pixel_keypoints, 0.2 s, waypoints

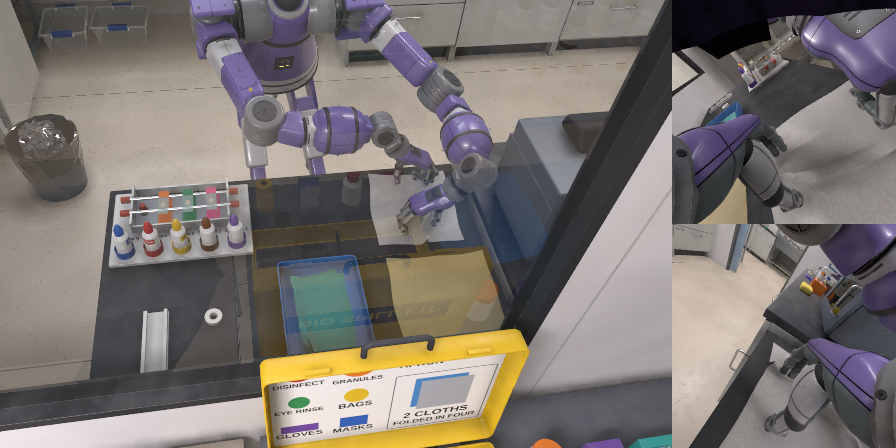R 208 -121 1620, -4 64 76, 99 -4 9, 63, tips 15 8 125, 24 86 125, 6 86 125, -10 40 66. L 213 -3 1515, -5 64 76, 99 -4 10, 62, tips 15 -8 125, 21 -85 126, 4 -85 125, -12 -86 122. Base. Camera 1169, 5 -64 -76

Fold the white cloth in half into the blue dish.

R581386502558435502590433503t500500500i500500500m500500500r500500499 L588451502598497502564500502t500500500i500500500m500499500r500500500 B500500500
